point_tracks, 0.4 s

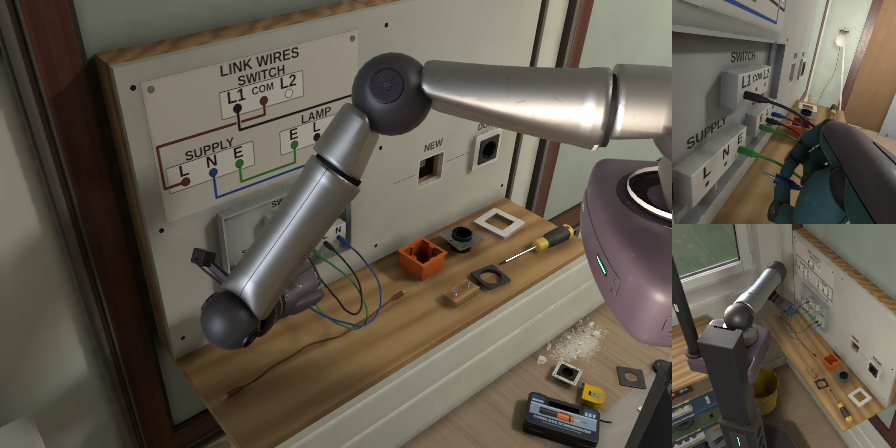R -78 110 1023, -8 32 94, 74 -61 27, 0, tips 19 36 106, 19 55 108, 6 45 63, -10 44 55, -22 42 51. Base. Camera 802, 0 -82 -57
0: (288.6, 271.4, 0.910)
1: (283.1, 293.3, 1.020)
2: (292.4, 285.5, 1.025)
3: (0.019, 0.036, 0.106)
4: (0.019, 0.055, 0.108)
5: (0.006, 0.045, 0.063)
6: (-0.010, 0.044, 0.055)
7: (-0.022, 0.042, 0.051)
base: (0.000, 0.000, 0.000)

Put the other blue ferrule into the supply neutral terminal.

0: (285.2, 271.1, 0.919)
1: (280.0, 292.6, 1.030)
2: (289.2, 285.0, 1.035)
3: (0.019, 0.043, 0.103)
4: (0.021, 0.048, 0.105)
